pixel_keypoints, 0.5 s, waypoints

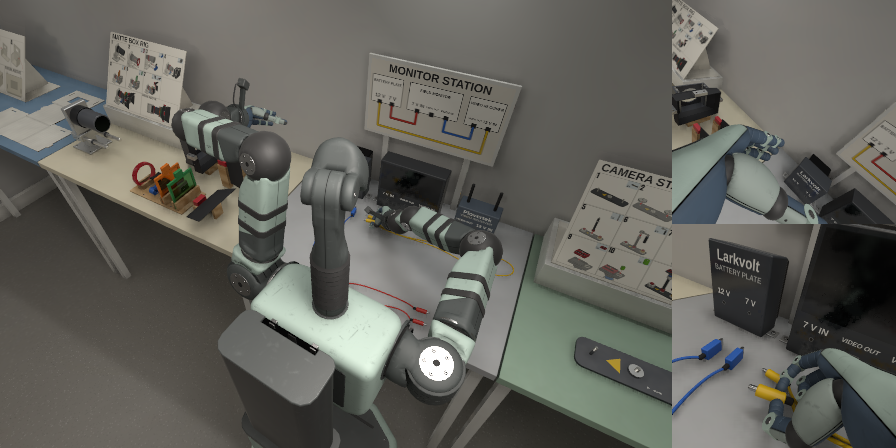R 123 -5 1303, -52 40 75, 43 -63 64, 3, tips 14 27 91, 18 46 92, 5 38 53, -9 36 47. L -152 -275 1015, 88 6 48, 42 40 -82, 81, tips 13 10 103, 18 -89 104, 3 -89 105, -11 -90 102. Base. Camera 955, 1 -70 -71

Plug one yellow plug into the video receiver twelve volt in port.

R596491446568505460571503455t501509496i499492495m500500500r500500500 L395328499447347499436337499
